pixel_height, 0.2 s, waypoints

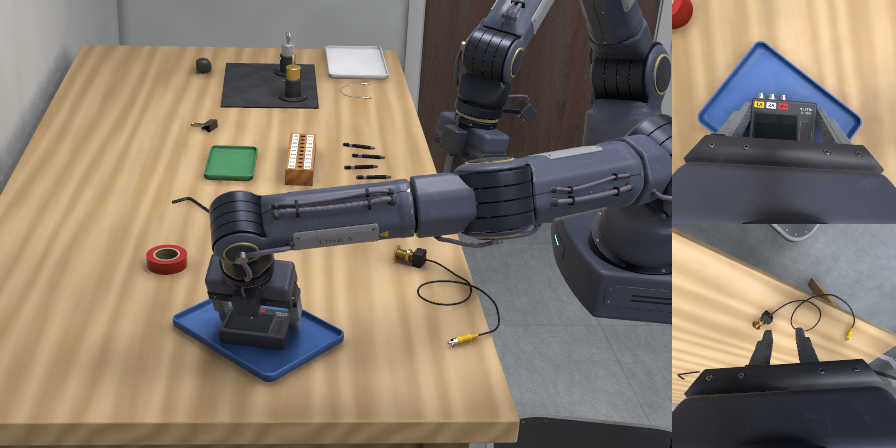R 203 672 1417, -16 98 -10, 53 0 -85, 32. L -78 773 1233, 9 87 49, 99 0 -17, 90. Camera 796, 2 45 89, 100 -3 0

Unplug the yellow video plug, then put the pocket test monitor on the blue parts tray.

R454199124 L259315024500500500518
